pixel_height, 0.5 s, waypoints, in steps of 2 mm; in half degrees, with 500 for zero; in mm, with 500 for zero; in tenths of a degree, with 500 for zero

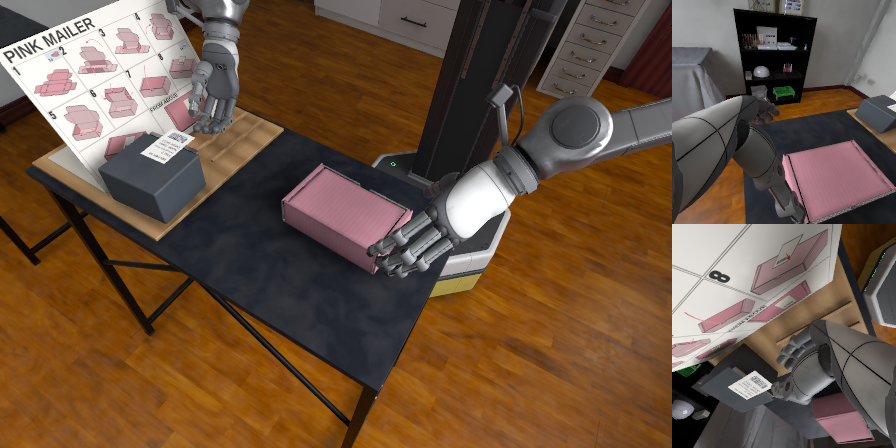R -222 479 626, -19 25 -95, 12 97 23, 30, tips 15 28 134, 24 74 135, 7 74 135, -11 75 132. L 124 443 373, -52 79 34, 54 0 84, 104, tips 7 26 126, 25 -129 124, 6 -129 125, -11 -130 120. Base. Camera 1308, 5 78 63, 100 -7 0

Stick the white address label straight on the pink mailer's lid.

R191122414500500500489t501506500i500495500m500495500r500494500 L399218433t501490503i500508506m500510506r500511507 B500500500
